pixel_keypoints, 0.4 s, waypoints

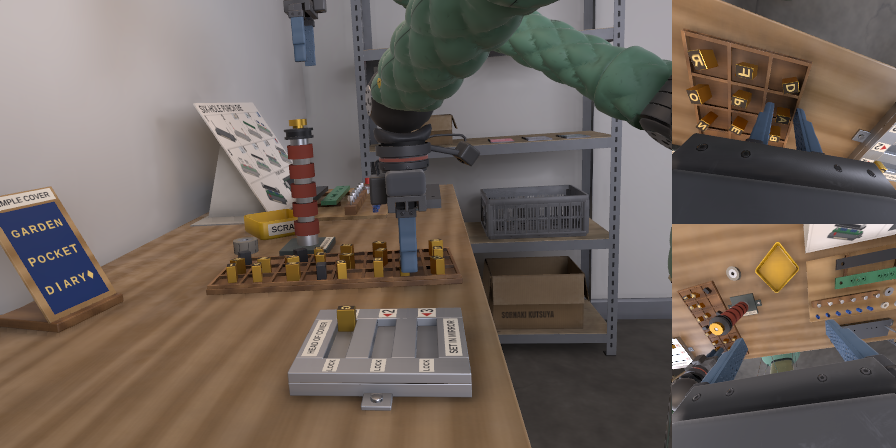R -57 -310 1063, 8 98 20, 10 -21 97, 110. L 96 46 756, 7 98 20, -9 21 -97, 29. Camera 234, -7 -98 -20

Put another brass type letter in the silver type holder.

R463151500 L566408499571546518570540481
